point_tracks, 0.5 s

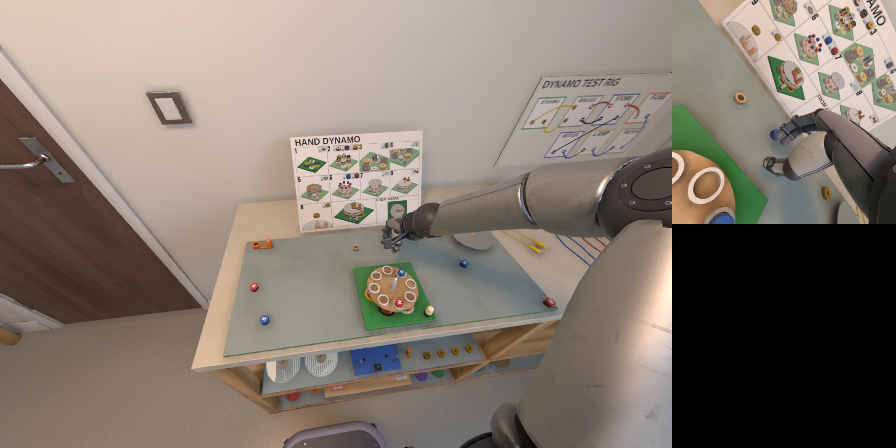R 156 57 632, 0 73 69, -22 -67 71, 28, tips 13 19 104, 20 60 105, 5 60 106, -8 34 55. Base. Camera 544, 0 -72 -69
0: (398.4, 210.8, 0.549)
1: (393.7, 249.8, 0.615)
2: (387.0, 237.3, 0.649)
3: (0.013, 0.019, 0.104)
4: (0.020, 0.060, 0.105)
5: (0.005, 0.060, 0.106)
6: (-0.008, 0.034, 0.055)
base: (0.000, 0.000, 0.000)

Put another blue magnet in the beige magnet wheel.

0: (391.4, 204.5, 0.606)
1: (388.0, 240.5, 0.672)
2: (381.5, 229.5, 0.706)
5: (0.005, 0.060, 0.105)
